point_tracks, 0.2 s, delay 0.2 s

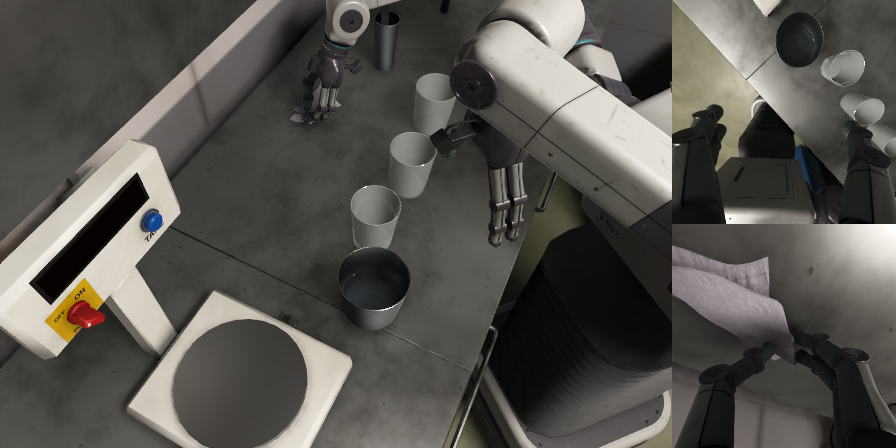R -54 -259 1185, -33 67 66, 45 73 -51, 20, tips 0 -18 145, 12 19 147, -12 19 146. L 181 -46 680, 0 57 82, -34 -77 54, 126, tips 0 75 145, 12 -74 147, -12 -74 147. Camera 854, 0 -57 -82
0: (328.1, 62.6, 1.105)
1: (307.2, 103.3, 1.195)
2: (314.9, 114.4, 1.175)
3: (0.000, -0.018, 0.145)
4: (0.012, 0.019, 0.147)
5: (-0.012, 0.019, 0.146)
10: (497.9, 120.5, 0.581)
11: (448.9, 148.8, 0.719)
12: (503.1, 231.9, 0.641)
13: (0.000, 0.075, 0.145)
14: (0.012, -0.074, 0.147)
15: (-0.012, -0.074, 0.147)

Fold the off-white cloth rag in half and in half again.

0: (328.2, 62.6, 1.105)
1: (307.8, 104.1, 1.194)
2: (314.3, 113.5, 1.176)
3: (0.000, -0.014, 0.144)
4: (0.012, 0.016, 0.146)
5: (-0.012, 0.016, 0.146)
10: (498.1, 120.5, 0.581)
11: (448.9, 148.8, 0.719)
12: (503.2, 231.9, 0.641)
